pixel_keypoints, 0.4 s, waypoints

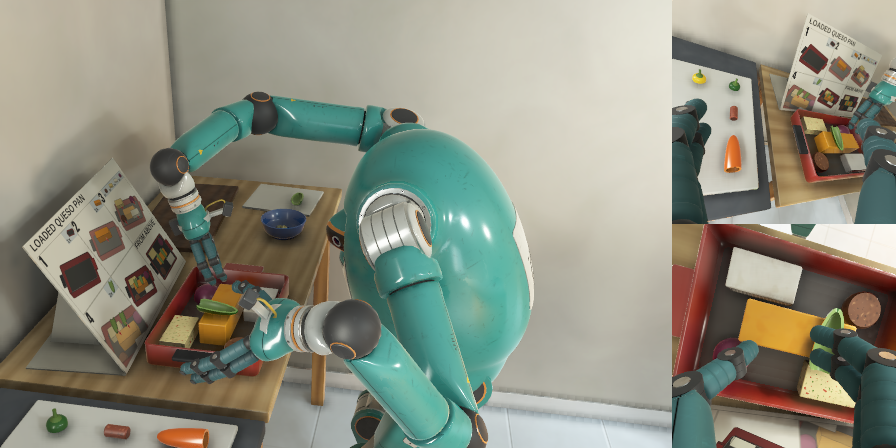R -244 93 1359, 31 86 41, 17 37 -91, 45, tips 0 -32 145, 12 31 147, -12 31 147. L -169 150 957, -81 9 58, 34 -74 58, 126, tips 0 75 145, 12 -74 147, -12 -74 147. Base. Camera 824, 3 -89 -45

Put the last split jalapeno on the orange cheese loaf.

R366439577383497581395512590t500500500i500500500m500500500 Lt500500500 B500500500
